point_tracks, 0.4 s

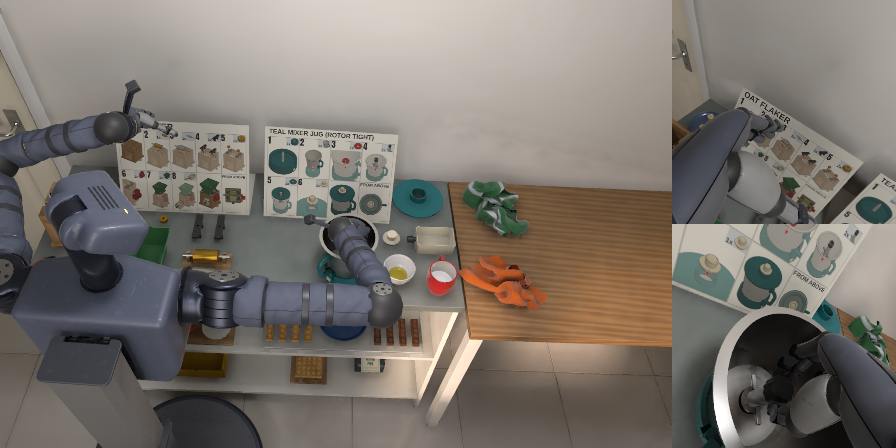R 35 63 1664, -4 63 77, 40 -70 59, 25, tips 14 27 124, 24 67 126, 6 67 125, -10 40 63, -21 39 56. L -459 -260 1478, 58 9 81, 70 46 -55, 96, tips 15 12 123, 21 -106 124, 4 -106 125, -13 -107 122, -28 -104 102. Base. Camera 1460, 5 -63 -78
0: (349.2, 218.4, 1.571)
1: (343.8, 249.9, 1.650)
2: (349.6, 238.9, 1.677)
3: (0.014, 0.027, 0.124)
4: (0.024, 0.067, 0.126)
5: (0.006, 0.067, 0.125)
6: (-0.010, 0.040, 0.063)
7: (-0.021, 0.039, 0.056)
10: (119.7, 112.6, 1.380)
11: (172.2, 132.2, 1.446)
12: (148.9, 116.0, 1.509)
13: (0.015, 0.012, 0.123)
14: (0.021, -0.106, 0.124)
15: (0.004, -0.106, 0.125)
16: (-0.013, -0.107, 0.122)
17: (-0.028, -0.104, 0.102)
base: (0.000, 0.000, 0.000)

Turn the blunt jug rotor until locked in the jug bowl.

0: (349.4, 218.5, 1.571)
1: (342.2, 245.9, 1.659)
2: (351.3, 242.6, 1.669)
3: (0.016, 0.038, 0.121)
4: (0.023, 0.059, 0.124)
5: (0.006, 0.060, 0.123)
6: (-0.010, 0.040, 0.059)
7: (-0.021, 0.040, 0.053)
10: (119.5, 112.6, 1.380)
11: (172.0, 132.3, 1.446)
12: (148.8, 116.1, 1.509)
